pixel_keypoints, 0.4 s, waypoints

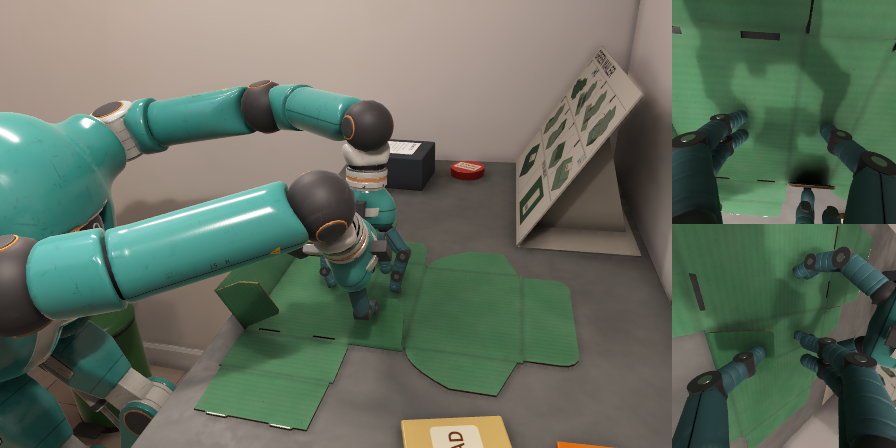R 53 83 746, 30 43 85, 13 -90 41, 39, tips 0 -30 147, 12 26 147, -12 26 147. L 43 85 837, -1 95 31, 96 9 -27, 80, tips 0 49 146, 12 -48 147, -12 -48 147. Base. Camera 1321, -7 -89 -44

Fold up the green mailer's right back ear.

R520557536539636531543572532t500499500i500500500m500499500 L531484509560601509495586509t500501501i500500500m500500500 B500500500
